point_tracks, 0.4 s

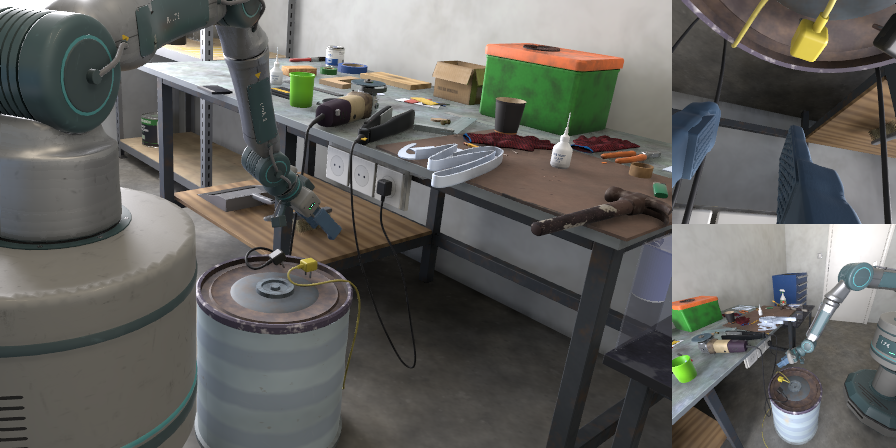R -43 -5 1518, 39 46 80, -69 -42 58, 50. Camera 1078, 7 -93 -37
0: (293.1, 194.5, 1.423)
1: (326.5, 227.1, 1.498)
2: (306.0, 214.3, 1.539)

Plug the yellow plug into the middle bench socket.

0: (297.7, 192.5, 1.437)
1: (319.2, 232.9, 1.513)
2: (298.8, 218.1, 1.549)
